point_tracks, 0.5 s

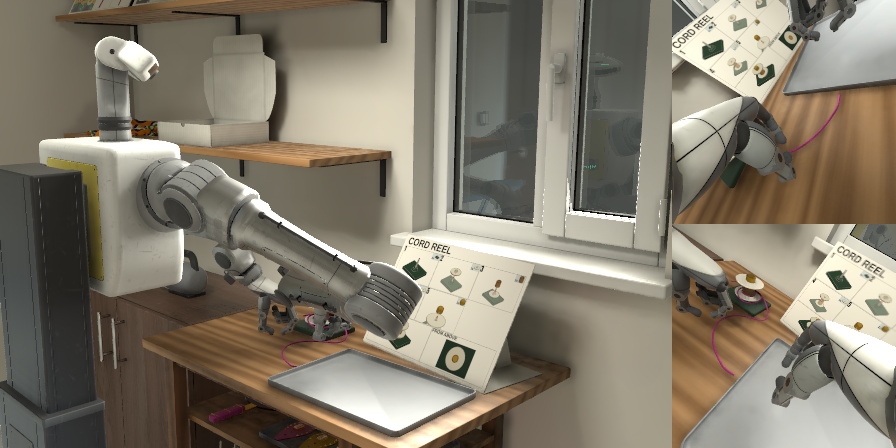R -22 256 1747, -16 94 29, 57 -16 81, 7, tips 17 34 122, 18 68 124, 7 47 80, -11 43 71. L -146 272 1928, 1 98 19, -100 1 2, 5, tips 17 -35 122, 19 -66 124, 7 -47 80, -11 -44 72. Base. Camera 673, -1 -98 -19
0: (333.6, 287.5, 1.711)
1: (321.9, 337.9, 1.736)
2: (328.7, 334.6, 1.758)
3: (0.017, 0.034, 0.122)
4: (0.018, 0.068, 0.124)
5: (0.007, 0.047, 0.080)
6: (-0.011, 0.043, 0.071)
10: (275.2, 285.7, 1.905)
11: (271.5, 332.1, 1.929)
12: (281.7, 332.0, 1.928)
13: (0.017, -0.035, 0.122)
14: (0.019, -0.066, 0.124)
15: (0.007, -0.047, 0.080)
16: (-0.011, -0.044, 0.072)
base: (0.000, 0.000, 0.000)

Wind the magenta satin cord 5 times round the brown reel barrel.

0: (333.8, 287.6, 1.711)
1: (322.1, 338.0, 1.736)
2: (328.9, 334.7, 1.758)
10: (280.6, 301.4, 1.897)
11: (276.8, 347.8, 1.922)
12: (286.7, 348.0, 1.919)
14: (0.018, -0.066, 0.124)
16: (-0.011, -0.043, 0.071)
